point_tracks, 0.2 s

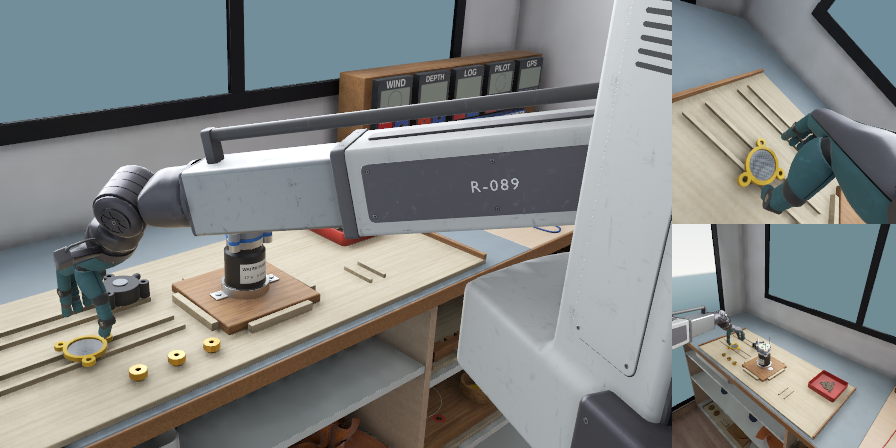R -350 131 977, -3 92 39, -76 -27 59, 70, tips 15 5 122, 21 90 123, 4 90 123, -12 91 120, -28 90 104. Base. Camera 572, 3 -92 -38
0: (75.4, 238.3, 0.930)
1: (103.6, 327.9, 0.950)
2: (68.3, 305.5, 1.003)
3: (0.015, 0.005, 0.122)
4: (0.021, 0.090, 0.123)
5: (0.004, 0.090, 0.123)
6: (-0.012, 0.091, 0.120)
7: (-0.028, 0.090, 0.104)
base: (0.000, 0.000, 0.000)

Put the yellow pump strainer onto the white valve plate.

0: (74.8, 248.3, 0.934)
1: (102.4, 337.5, 0.954)
2: (67.0, 314.6, 1.006)
5: (0.004, 0.090, 0.122)
6: (-0.012, 0.090, 0.120)
7: (-0.028, 0.091, 0.104)
